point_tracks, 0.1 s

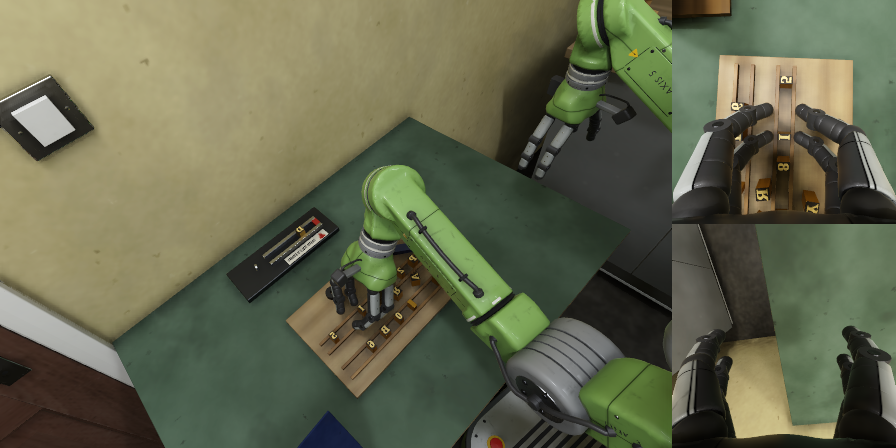R 429 -145 752, 16 60 79, -81 54 -25, 126, tips 18 -74 147, 18 74 147, -18 74 147, -18 -74 147. L 37 159 710, -19 81 56, -68 -51 52, 24, tips 18 20 146, 18 -20 147, -18 -20 147, -18 20 147. Base. Camera 703, -16 -60 -79
0: (578.0, 94.7, 0.657)
1: (581.8, 129.8, 0.770)
2: (531.3, 166.8, 0.734)
3: (0.018, -0.074, 0.147)
4: (0.018, 0.074, 0.147)
5: (-0.018, 0.074, 0.147)
6: (-0.018, -0.074, 0.147)
10: (370.7, 260.1, 0.643)
11: (346.7, 302.5, 0.721)
12: (363.7, 317.7, 0.698)
13: (0.018, 0.020, 0.146)
14: (0.018, -0.020, 0.147)
15: (-0.018, -0.020, 0.147)
16: (-0.018, 0.020, 0.147)
base: (0.000, 0.000, 0.000)

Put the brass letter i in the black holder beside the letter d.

0: (578.0, 94.7, 0.657)
1: (581.7, 129.8, 0.770)
2: (531.3, 166.8, 0.734)
10: (370.5, 260.6, 0.643)
11: (347.1, 303.3, 0.720)
12: (363.0, 317.6, 0.699)
13: (0.018, 0.017, 0.146)
14: (0.018, -0.017, 0.147)
15: (-0.018, -0.017, 0.147)
16: (-0.018, 0.018, 0.147)
